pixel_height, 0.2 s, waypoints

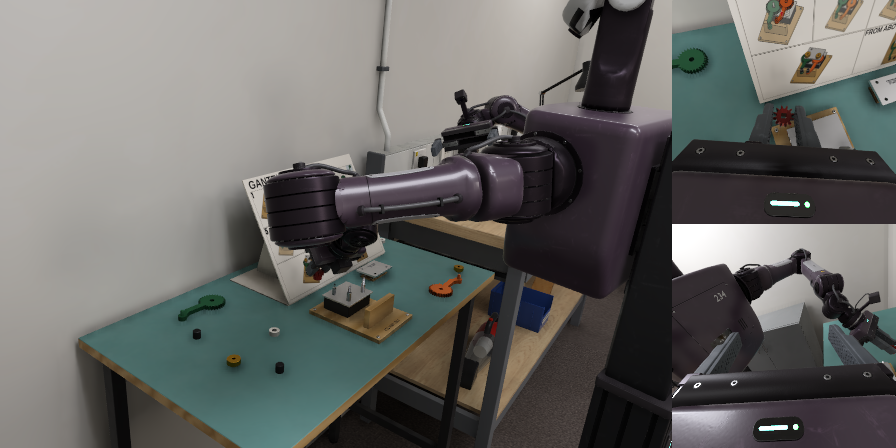R 288 226 1150, -35 7 -94, -88 31 35, 110. L -7 497 1064, -35 73 59, 85 -1 52, 26. Base. Camera 604, 2 35 94, 100 -6 0

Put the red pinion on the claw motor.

R461145378500500500500 L326264116499479501488 B500500500
